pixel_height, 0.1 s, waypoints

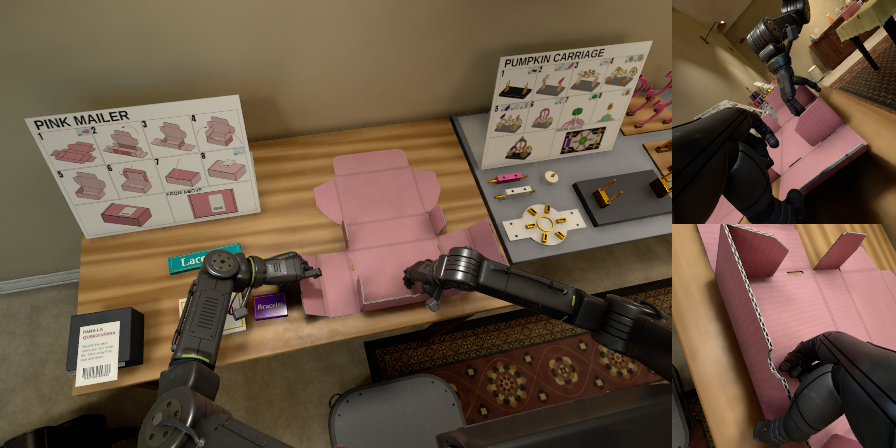R 256 898 255, 23 93 -28, -62 37 70, 56, tips 13 5 105, 18 73 105, 3 75 105, -10 75 102, -23 77 91. L -16 850 263, 43 90 9, -88 44 -19, 31, tips 13 -10 91, 13 -69 91, 6 -37 63, -9 -33 55, -18 -33 50. Base. Camera 925, 6 90 43, 100 -6 0

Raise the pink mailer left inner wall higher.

R420293017498500497504t499504501i500512498m500503500r500501500l500500500 L312281052500500499501t500500500i500500500m500500500r500500501l500500500 B500500500
